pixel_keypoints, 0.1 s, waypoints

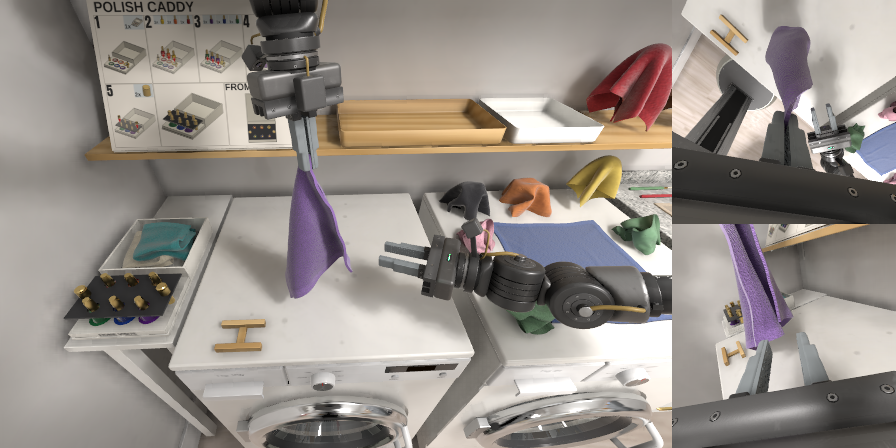R 100 58 536, -91 -17 38, 40 -60 69, 29. L -42 -94 415, 8 82 56, 83 -37 42, 3. Base. Head -3 41. Camera 558, 0 -75 -66

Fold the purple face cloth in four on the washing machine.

R618565501547557500554531500 L460267499476403491465407501 E505497
